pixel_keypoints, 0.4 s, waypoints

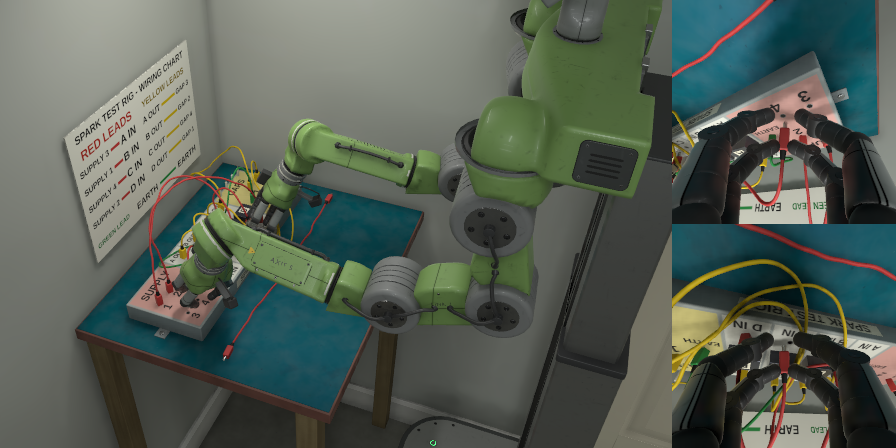R -170 -3 1582, -49 64 59, -8 64 -76, 19, tips 18 -18 147, 18 17 147, -18 11 144, -18 -11 145. L -268 133 1413, -30 44 85, -79 38 -48, 19, tips 18 18 146, 18 -17 147, -18 -11 145, -18 11 145. Base. Camera 1092, 2 -77 -64

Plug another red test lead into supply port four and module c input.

R445447500423493501419513498t500500500i500501500m500485493r500515493 L370570501355611503375596503t500500500i500500500m500515493r500485493
